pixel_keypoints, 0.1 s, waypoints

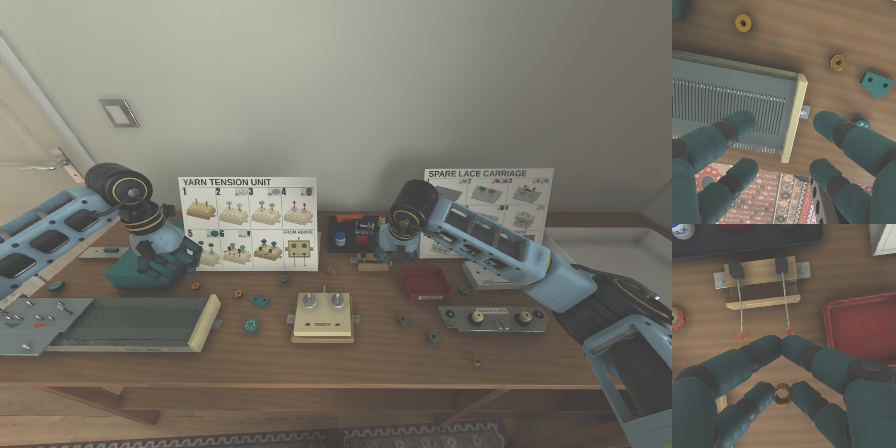R 143 76 581, 3 49 87, 99 8 -8, 0, tips 19 -8 130, 19 5 130, -19 11 132, -19 -14 132. L -359 105 515, 0 77 64, 99 -11 13, 36, tips 19 26 131, 19 -26 131, -19 -26 131, -19 26 131. Base. Head 0 40. Camera 596, 0 -76 -65

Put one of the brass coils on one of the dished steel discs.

R551537427533566437541565445t500502499i500496499m500493497r500507498 L317509500355564499333569501i500500501m500500500r500500501 B500499500 E495498
